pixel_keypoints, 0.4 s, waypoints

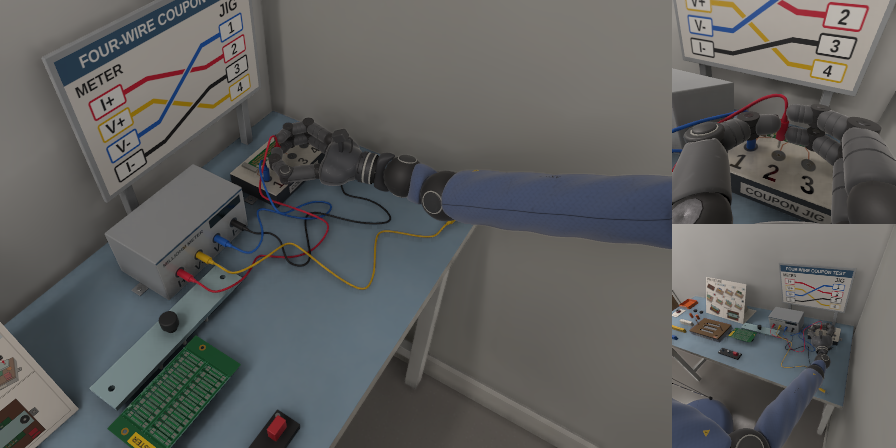R -121 -153 1057, -94 -24 22, 33 -76 56, 5, tips 0 -15 158, 15 12 160, -15 12 160. Base. Camera 759, 0 -68 -73

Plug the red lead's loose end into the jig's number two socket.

R497405503439390505443381501t500503499i500497499m500496498
